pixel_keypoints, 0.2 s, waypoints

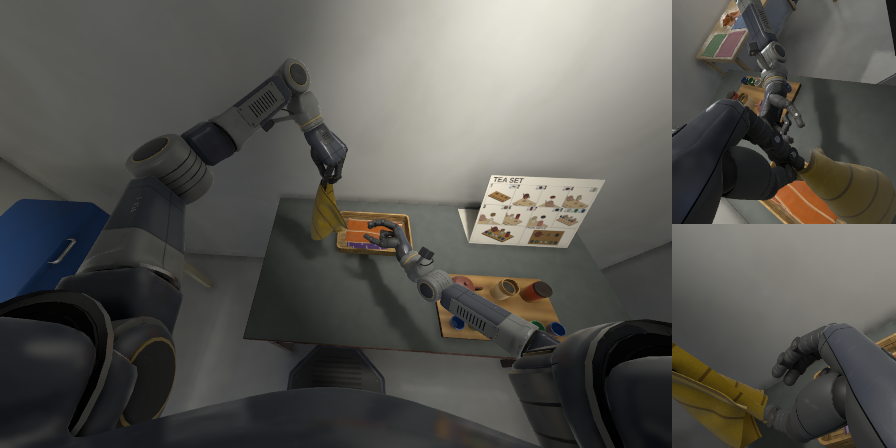R 106 22 700, -91 -20 36, 37 -77 52, 26, tips 15 26 124, 24 68 125, 6 68 125, -10 40 66, -21 39 59. L -24 -121 608, 0 56 83, -75 -55 37, 0, tips 13 -43 124, 26 -46 124, 9 -52 127, -10 -43 56, -22 -41 51. Base. Head 3 56. Camera 871, 0 -56 -83

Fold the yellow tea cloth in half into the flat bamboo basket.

R567514485525515494531495501t500500500i500501500m500500500r500500500l500500500 L489375500t504478491i495509496m496512493r500500500l500500500
